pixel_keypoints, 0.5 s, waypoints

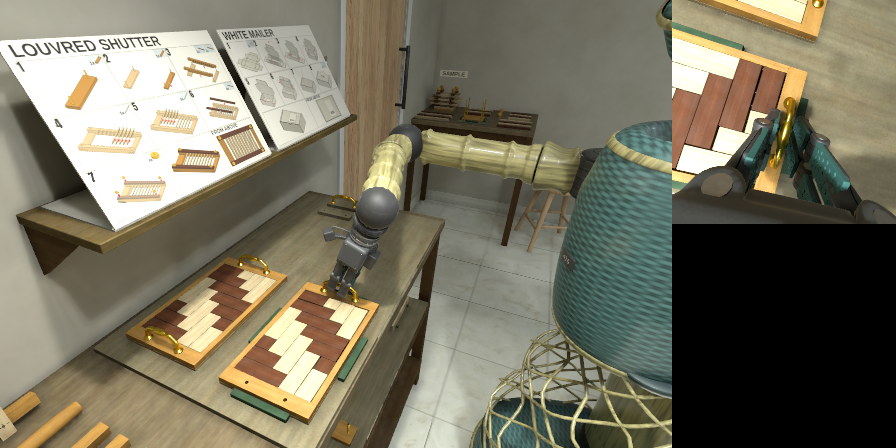R 12 141 938, -31 75 58, 45 -42 79, 21. Camera 634, 0 -88 -47

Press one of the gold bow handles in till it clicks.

R514521498500588494508575494
